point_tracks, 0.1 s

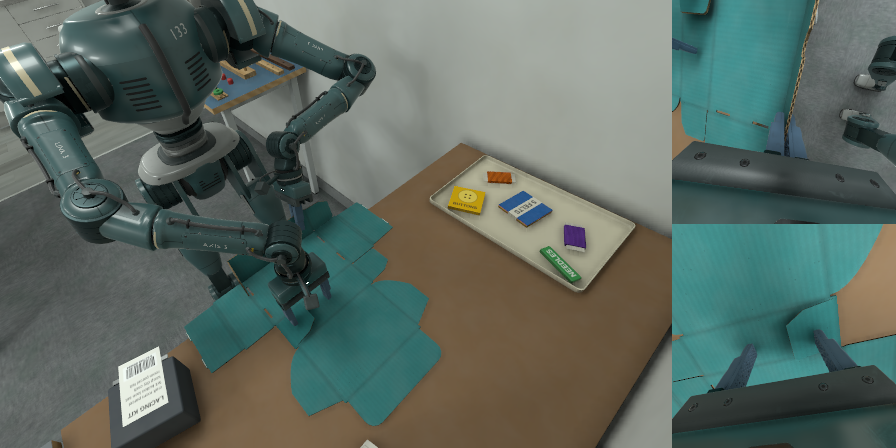R -56 178 733, 17 70 70, -77 54 -35, 81. L -95 4 871, 13 89 43, -58 -28 76, 3. Base. Camera 1459, -11 -66 -74
0: (295.2, 272.0, 0.649)
1: (327.1, 291.0, 0.750)
2: (290.2, 320.0, 0.715)
10: (289.3, 180.4, 0.819)
11: (296.0, 223.4, 0.880)
12: (300.4, 225.9, 0.862)
base: (0.000, 0.000, 0.000)

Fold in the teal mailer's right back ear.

0: (297.2, 272.0, 0.654)
1: (328.2, 291.5, 0.755)
2: (291.5, 320.0, 0.718)
10: (289.5, 180.4, 0.819)
11: (296.1, 223.6, 0.879)
12: (299.9, 225.8, 0.863)
